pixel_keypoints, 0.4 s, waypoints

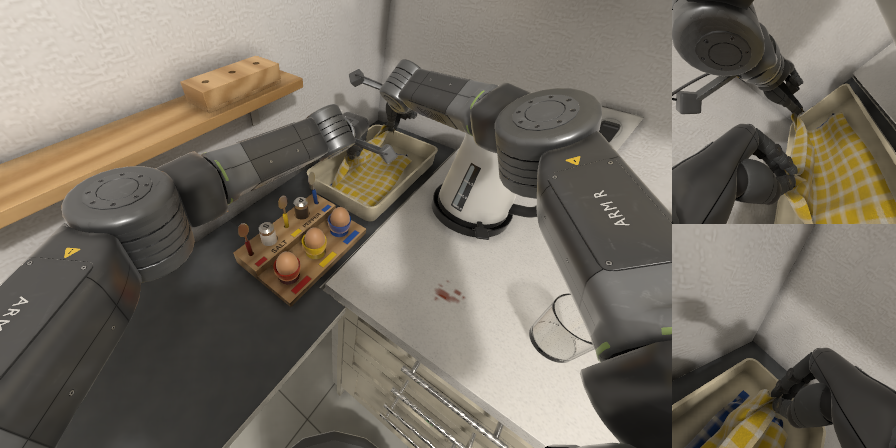R 147 -259 796, -4 47 88, 39 -81 45, 0, tips 15 41 125, 23 52 126, 7 49 125, -10 43 56, -22 42 51. L 41 -168 708, -1 33 94, -39 87 -31, 0, tips 15 -41 125, 24 -51 126, 6 -51 125, -10 -43 56, -22 -41 51. Base. Head -11 46. Camera 521, 0 -68 -73

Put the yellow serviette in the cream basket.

R563297509550359507554348511t503522491i497488495m498490494r500500500l501499501 L518345512513399511516389510t502478491i497510496m499509495r500500500l501500501 B500500500 E500501
